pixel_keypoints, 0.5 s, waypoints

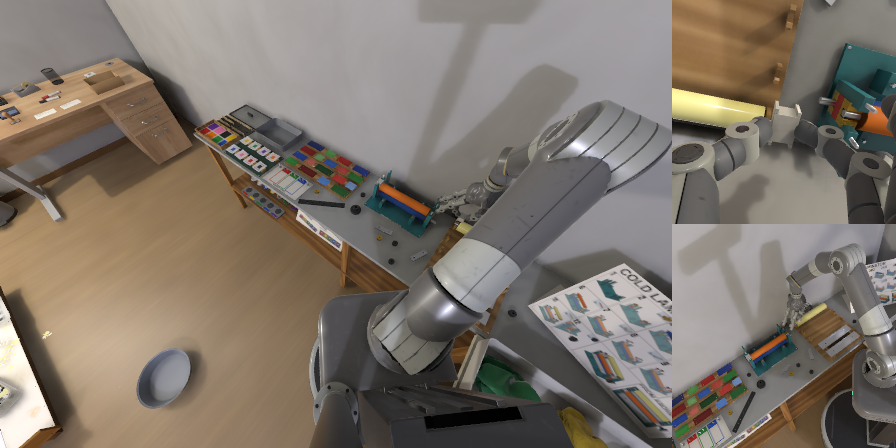R 515 -37 900, -5 52 85, -88 -43 21, 18, tips 0 -22 175, 30 96 176, 0 19 178, -30 102 174. Base. Camera 897, 0 -54 -84

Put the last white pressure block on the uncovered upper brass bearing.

R617436540606467538600464534t500522491i500500500m500467484r500505496 B500500500
